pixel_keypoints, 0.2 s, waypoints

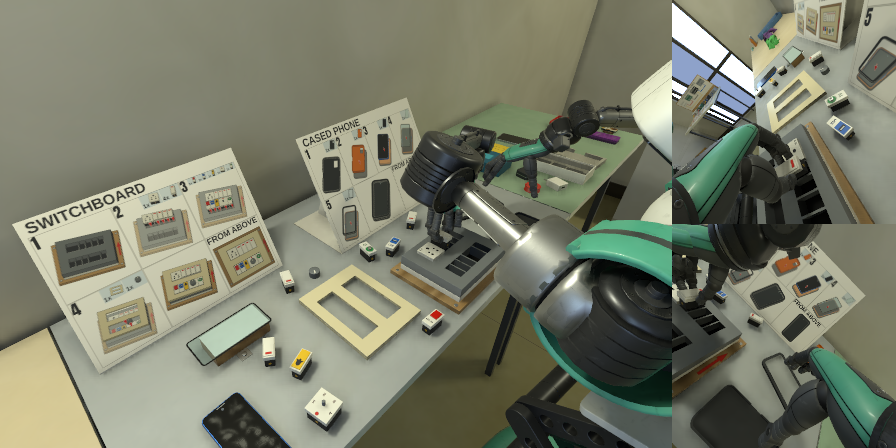R 442 -94 1000, 2 82 57, -83 -31 47, 96, tips 15 -12 123, 21 106 124, 4 106 125, -13 107 122, -28 104 102. L 241 21 905, 7 86 50, 68 -41 61, 17, tips 15 -31 125, 24 -61 126, 7 -63 125, -10 -43 56, -22 -41 51. Camera 633, -2 -82 -58

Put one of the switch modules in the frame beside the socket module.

R683378500t500500500i500500500m500500500r500500500l500500500 L606444503605512498600518508t504478493i497514495m499508496r500500500l500500500
